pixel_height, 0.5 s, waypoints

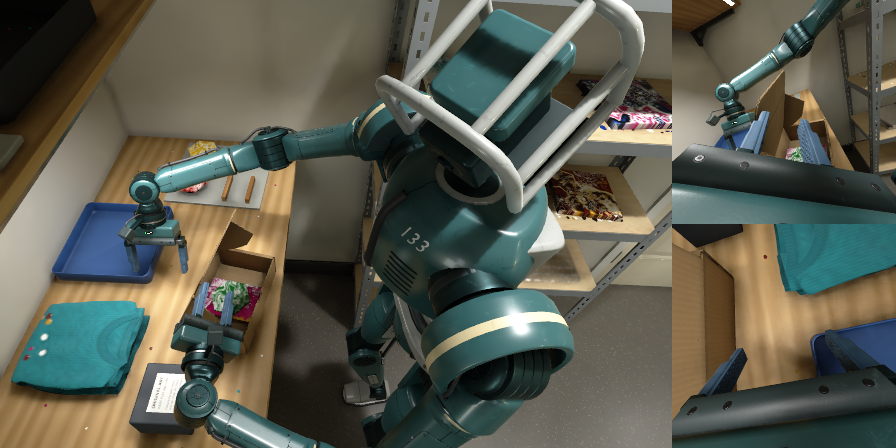R -385 889 576, 3 91 -42, -100 4 2, 110. L -192 725 412, -3 8 100, 82 57 -2, 41. Base. Camera 961, 4 77 64, 100 -5 0

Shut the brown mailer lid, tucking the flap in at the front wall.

R159266073500500500501 L200306246497516490500
